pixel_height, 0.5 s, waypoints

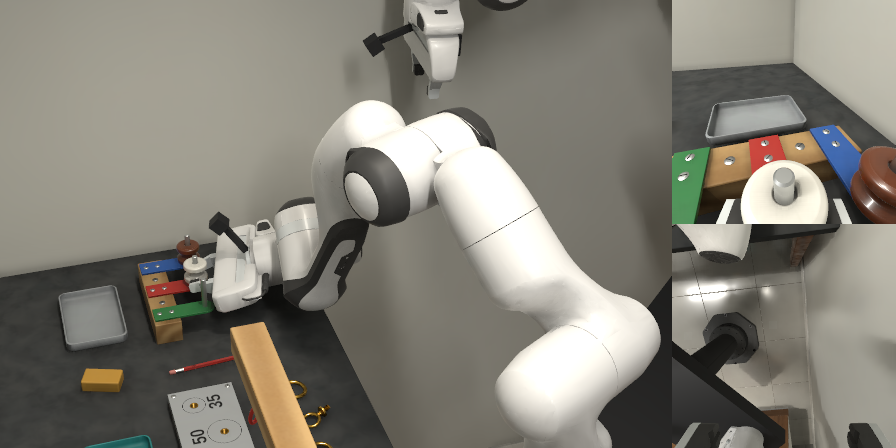R 151 795 1723, -3 100 -1, -19 1 98, 80. L -235 1096 1574, -97 24 -4, -4 0 100, 39. Camera 1153, 0 53 85, 100 0 0

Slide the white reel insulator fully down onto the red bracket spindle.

R425078358 L197279049500500500514
